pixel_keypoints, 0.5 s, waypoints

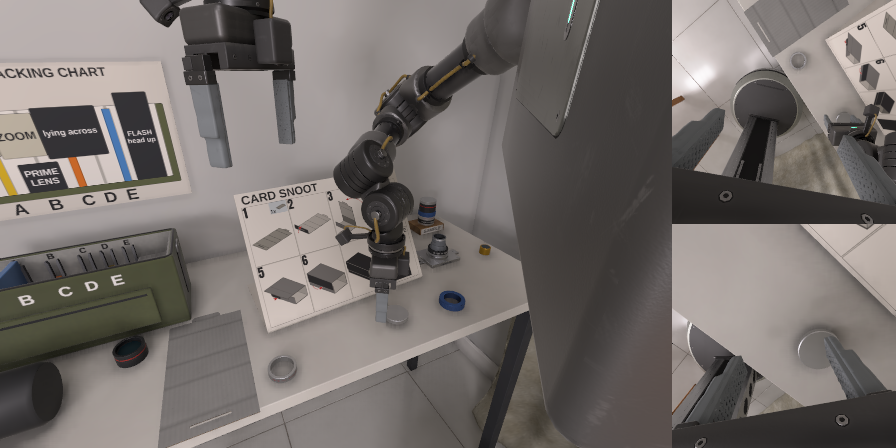R 95 157 633, 2 90 43, 19 -43 88, 76. L -88 -91 349, 3 90 43, 40 -40 82, 110. Base. Camera 492, -3 -90 -43

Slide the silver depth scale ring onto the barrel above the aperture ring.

R444605366446719367457655387 L405188501452364500380397501 B500500500
